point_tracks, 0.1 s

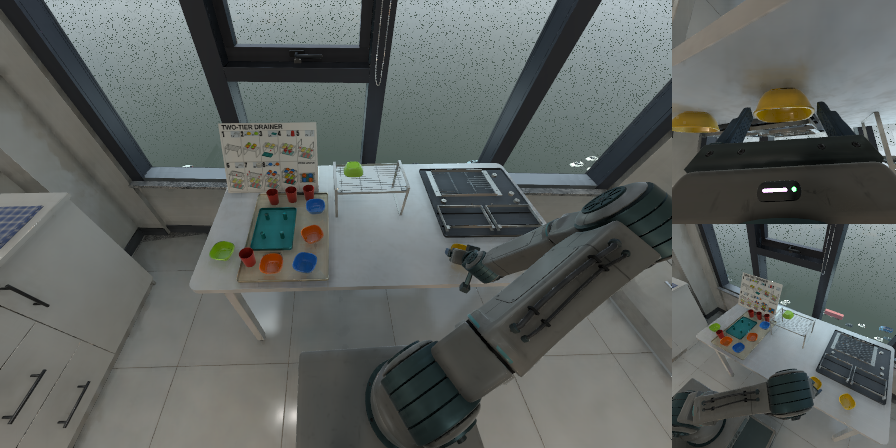R 457 111 911, 23 -3 97, -95 -23 21, 93. Base. Camera 791, 0 -66 -75
0: (471.6, 259.6, 0.794)
1: (478.4, 258.0, 0.899)
2: (445.2, 249.9, 0.923)
base: (0.000, 0.000, 0.000)

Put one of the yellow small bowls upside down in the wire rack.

0: (471.3, 259.5, 0.794)
1: (477.7, 257.9, 0.899)
2: (445.4, 250.0, 0.923)
base: (0.000, 0.000, 0.001)
